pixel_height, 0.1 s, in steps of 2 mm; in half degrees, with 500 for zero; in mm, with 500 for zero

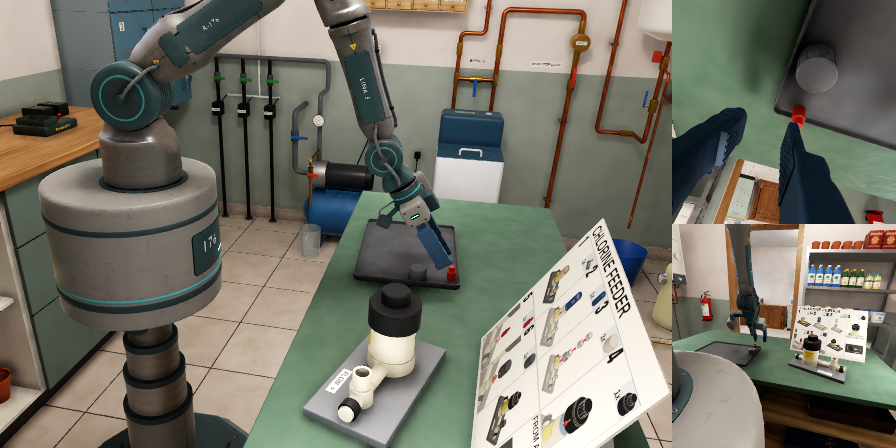R 238 507 1024, 55 84 -4, 10 -2 99, 39. Camera 1386, 1 40 92, 100 -3 0

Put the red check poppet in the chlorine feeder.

R444253433495473495500
